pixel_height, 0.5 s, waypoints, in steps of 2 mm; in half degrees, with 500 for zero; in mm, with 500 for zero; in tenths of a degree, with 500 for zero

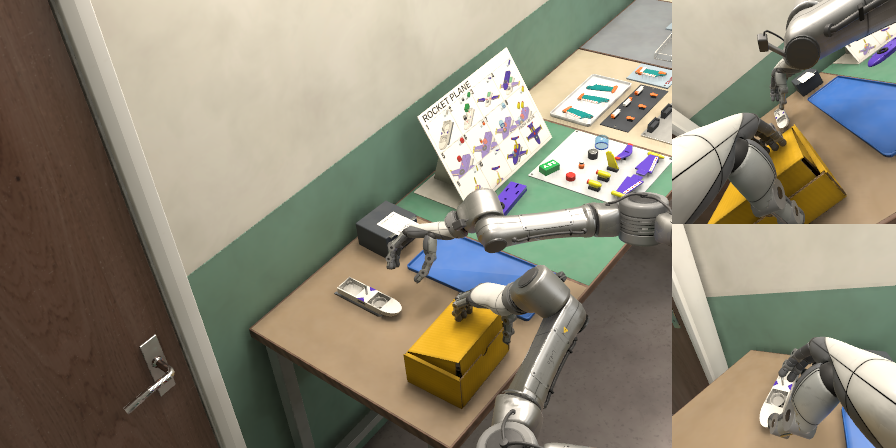R -30 1300 1443, -49 76 -43, -76 -14 63, 55, tips 13 16 134, 25 86 135, 7 88 135, -11 88 132. L 132 1302 1250, -12 99 11, 73 16 -66, 90, tips 10 2 134, 24 -102 136, 7 -105 135, -11 -106 131. Base. Camera 2218, -9 62 78, 99 15 0

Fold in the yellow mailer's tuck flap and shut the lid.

R411252457540518501484t501510500i500489500m500491500r500489500 L488327453491502491501t500500500i501499500m500501500r500500500 B500500500
